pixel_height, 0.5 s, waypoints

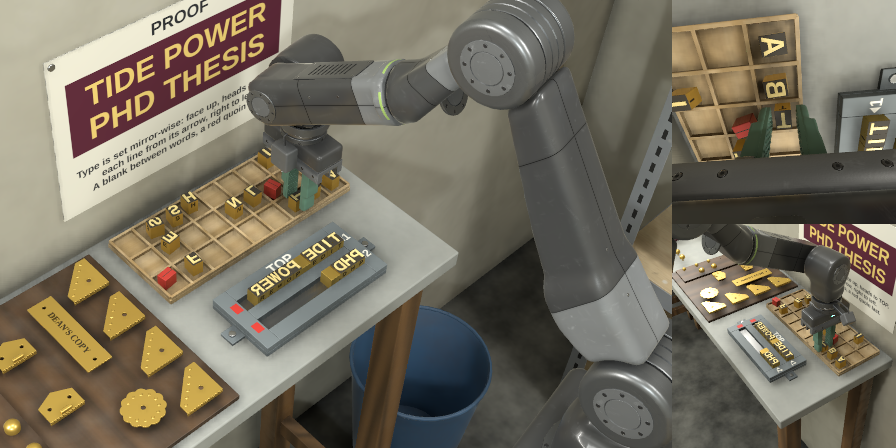R 36 1116 1145, 0 100 0, 70 0 -72, 24. Camera 1149, 6 71 70, 100 -8 0

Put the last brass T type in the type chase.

R298186048500500500476
